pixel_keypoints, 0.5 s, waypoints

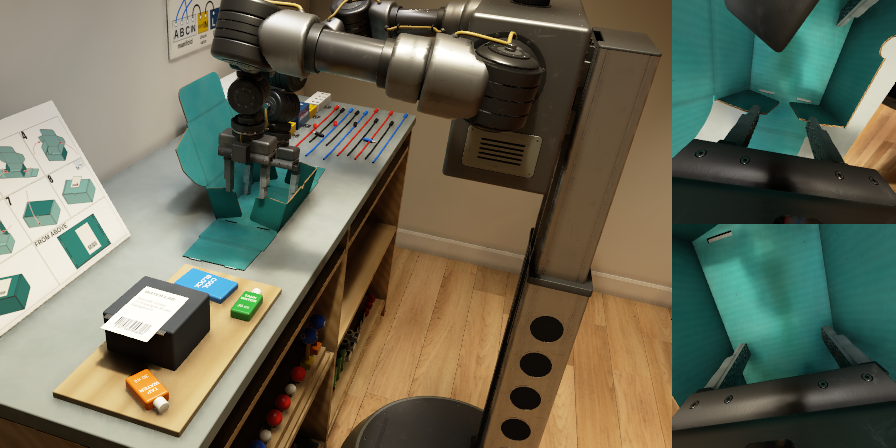R -158 -70 1464, -14 95 29, -95 -21 22, 100. L -189 -74 1305, -10 87 48, 96 21 -20, 65. Base. Camera 663, 8 -88 -47

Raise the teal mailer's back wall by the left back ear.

R440342486446422491422414482 L410378507425462507394452506 B500500500
